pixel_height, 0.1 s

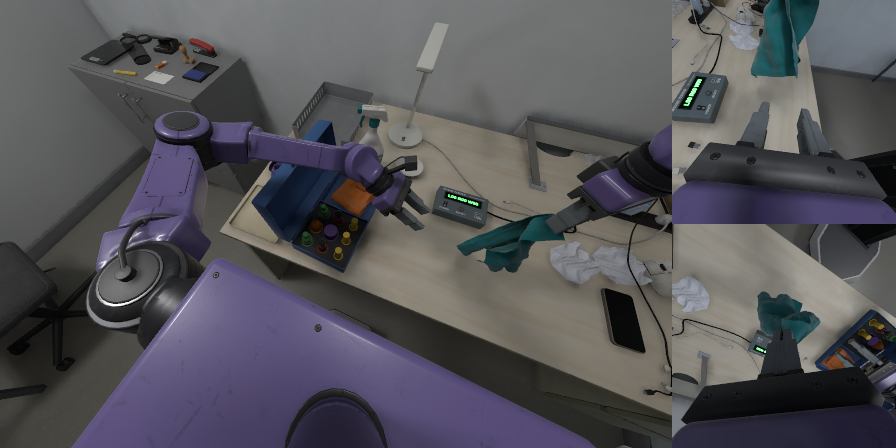R 395 347 186, 0 100 0, -95 0 -30, 2. L 207 481 274, 77 50 -40, -45 0 -89, 41. Base. Head 25 62. Camera 698, 0 88 47, 100 0 0

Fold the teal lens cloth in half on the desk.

R558222347500511500499 L421218216500500500500 B500500500
